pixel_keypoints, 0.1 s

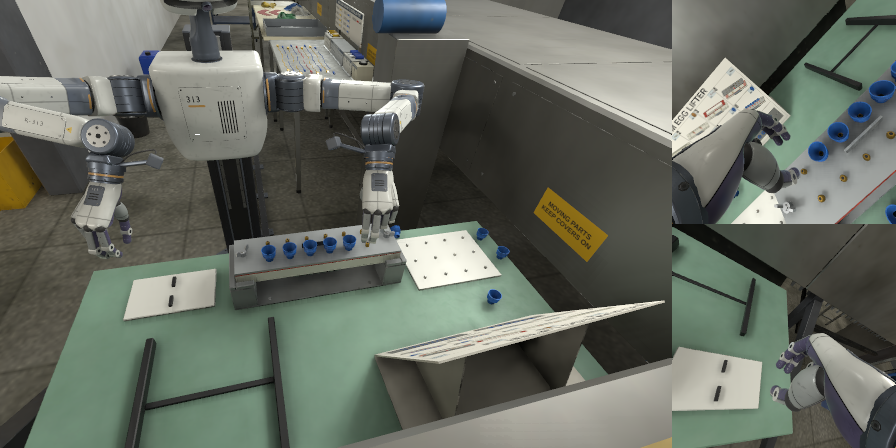R -465 46 713, -5 75 66, -15 65 -75, 26, tips 15 27 125, 24 67 125, 6 68 125, -10 40 66, -21 39 60. L 72 12 766, -5 75 65, -1 -66 76, 43, tips 15 -18 124, 24 -76 125, 7 -76 125, -10 -40 65, -22 -40 59. Base. Camera 690, 5 -76 -65

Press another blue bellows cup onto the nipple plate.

R261464500292517503277543497t500499499i500500500m499500500r500501500l500500500 L564451497551502494558527501t500500500i500501500m500500500r500500501l500500500 B500500500
